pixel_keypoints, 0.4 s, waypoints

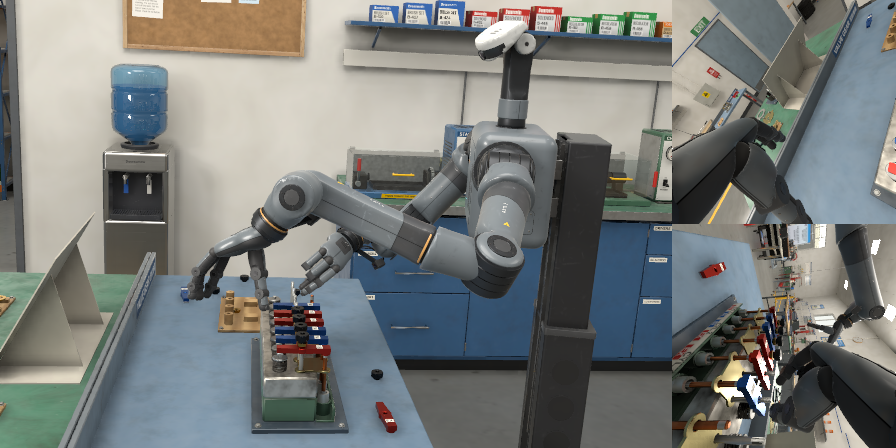R -66 133 1721, -78 63 2, -1 1 -100, 14, tips 16 26 124, 25 67 125, 6 44 75, -13 40 67. L -178 127 1382, -12 99 8, 92 14 -36, 96, tips 17 13 122, 29 -106 123, 6 -107 125, -18 -107 121. Base. Camera 719, 5 -97 -23

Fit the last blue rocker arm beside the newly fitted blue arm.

R512521497470573499469575495t500500500i500501500m500500499r500500499 L405506500 B500500500
